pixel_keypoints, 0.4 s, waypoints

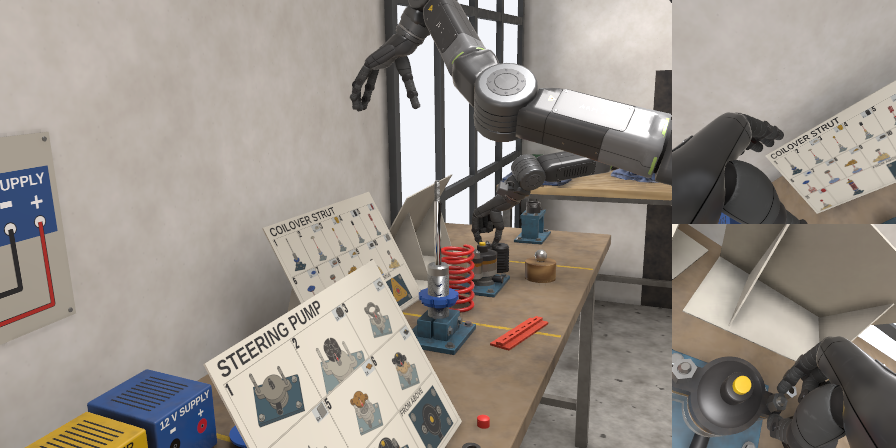R 406 50 1708, 5 97 23, -75 -12 65, 12, tips 12 27 124, 16 65 125, 6 43 68, -10 40 61, -22 40 54. L 106 -245 1295, 5 97 23, 88 7 -47, 96, tips 15 12 123, 21 -106 124, 4 -106 125, -13 -107 122, -28 -104 102. Base. Camera 567, -5 -97 -23

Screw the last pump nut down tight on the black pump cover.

R649461500652527501645525498t502500501i500501500m500500506r500500505l501499505 L549228500 B500500500
